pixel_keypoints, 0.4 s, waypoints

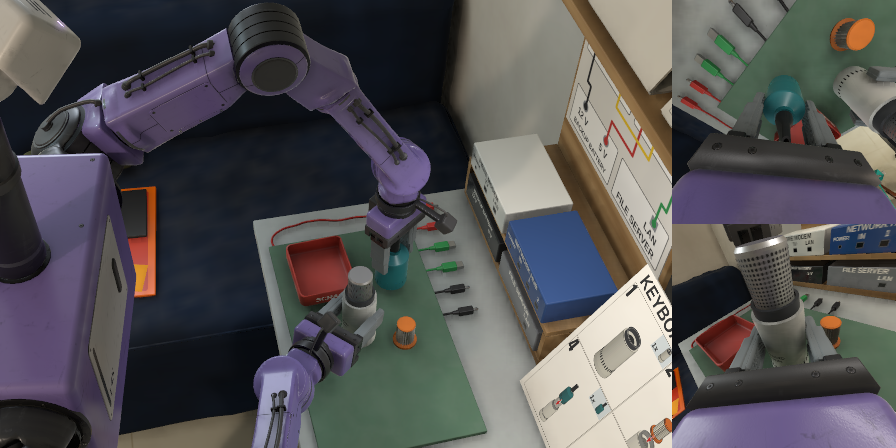R 38 138 1533, 55 -48 69, 83 43 -36, 55. L 95 51 1590, -1 66 75, -68 54 -49, 53. Camera 1314, 1 -66 -75

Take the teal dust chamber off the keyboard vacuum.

R481690500506612499539640501 L558484510542571511566540507
